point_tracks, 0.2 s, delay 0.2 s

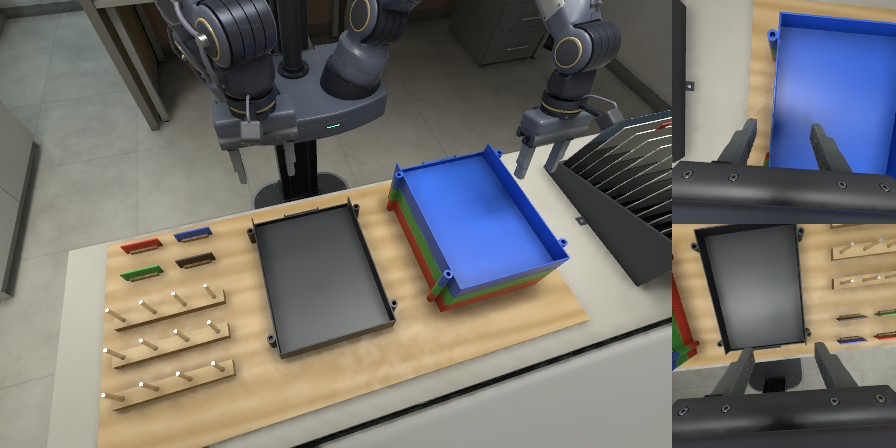R -115 -88 575, -1 60 80, -97 20 -16, 68. L 397 -110 694, 5 73 69, -96 22 -17, 60. Base. Camera 749, 3 -52 -85
0: (252.4, 106.7, 0.480)
1: (291.7, 165.4, 0.582)
2: (238.5, 174.5, 0.569)
10: (558.4, 110.2, 0.611)
11: (517.4, 171.5, 0.687)
12: (552.3, 163.5, 0.700)
base: (0.000, 0.000, 0.000)

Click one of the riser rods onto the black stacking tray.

0: (228.9, 169.4, 0.484)
1: (261.4, 225.3, 0.575)
2: (230.5, 230.6, 0.568)
10: (564.2, 145.8, 0.635)
11: (530.3, 206.3, 0.697)
12: (564.2, 197.7, 0.711)
